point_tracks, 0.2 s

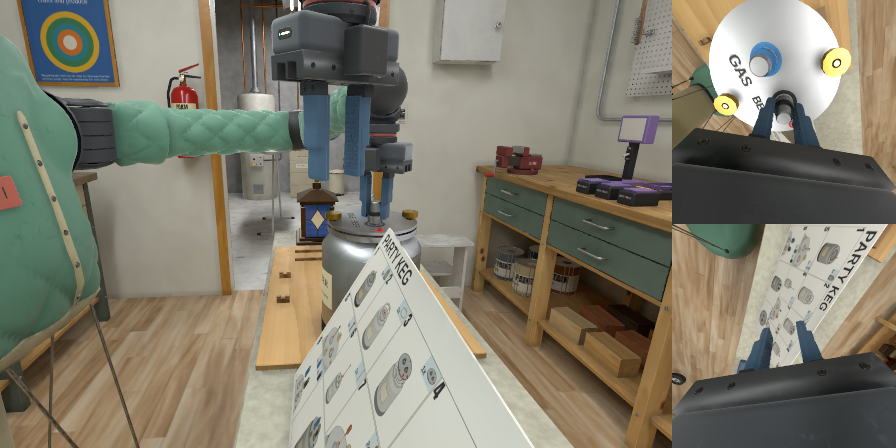R 1 -56 362, -1 96 28, 76 -17 63, 34. L 71 -24 682, -1 96 28, 87 15 -47, 26. Base. Camera 1189, 1 -96 -27
0: (338.2, 24.6, 0.328)
1: (313.6, 166.0, 0.345)
2: (356.7, 161.9, 0.379)
10: (377.2, 141.5, 0.649)
11: (386.2, 211.3, 0.672)
12: (362.9, 208.0, 0.693)
base: (0.000, 0.000, 0.000)

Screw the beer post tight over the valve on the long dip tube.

0: (338.3, 25.0, 0.328)
1: (313.8, 166.4, 0.345)
2: (356.9, 162.3, 0.379)
10: (377.3, 141.7, 0.649)
11: (378.3, 211.0, 0.675)
12: (370.9, 208.7, 0.690)
